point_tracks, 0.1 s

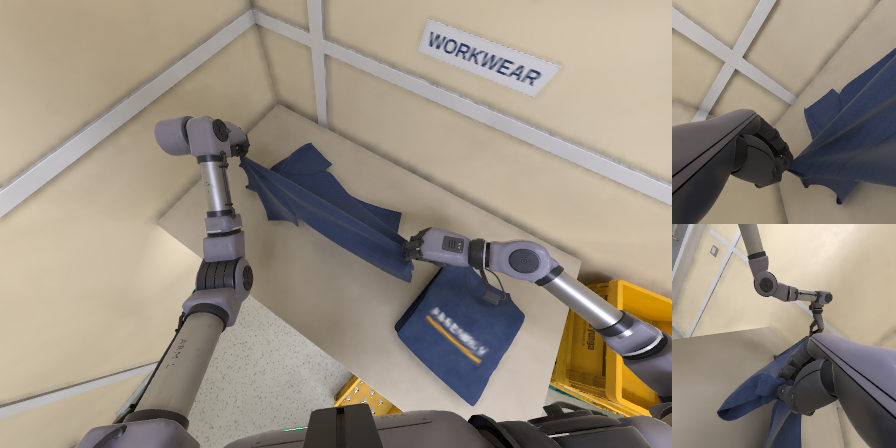R 195 85 577, -32 24 91, -89 -40 -21, 0, tips 12 46 121, 21 56 126, 5 58 126, -11 49 122, -29 50 109. L -299 -215 692, -22 22 95, -55 78 -30, 0, tips 15 -52 119, 21 -57 124, 5 -56 124, -11 -54 121, -30 -54 109. Base. Camera 800, 0 -36 -93
0: (447.0, 249.6, 0.467)
1: (413.9, 257.3, 0.579)
2: (407.5, 254.4, 0.575)
3: (0.012, 0.046, 0.121)
4: (0.021, 0.056, 0.126)
5: (0.005, 0.058, 0.126)
6: (-0.011, 0.049, 0.122)
7: (-0.029, 0.050, 0.109)
10: (229.1, 129.7, 0.577)
11: (236.0, 155.7, 0.689)
12: (240.4, 151.3, 0.695)
13: (0.015, -0.052, 0.119)
14: (0.021, -0.057, 0.124)
15: (0.005, -0.056, 0.124)
16: (-0.011, -0.054, 0.121)
17: (-0.030, -0.054, 0.109)
base: (0.000, 0.000, 0.000)

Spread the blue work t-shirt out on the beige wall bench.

0: (446.4, 250.4, 0.467)
1: (413.3, 257.9, 0.579)
2: (406.9, 255.0, 0.575)
3: (0.021, 0.080, 0.099)
4: (0.019, 0.030, 0.113)
5: (0.005, 0.042, 0.119)
6: (-0.011, 0.048, 0.121)
7: (-0.029, 0.049, 0.109)
10: (228.3, 129.6, 0.577)
11: (235.3, 155.7, 0.688)
12: (239.7, 151.2, 0.694)
13: (0.021, -0.079, 0.101)
14: (0.019, -0.037, 0.115)
15: (0.005, -0.046, 0.119)
16: (-0.012, -0.054, 0.121)
17: (-0.030, -0.055, 0.110)
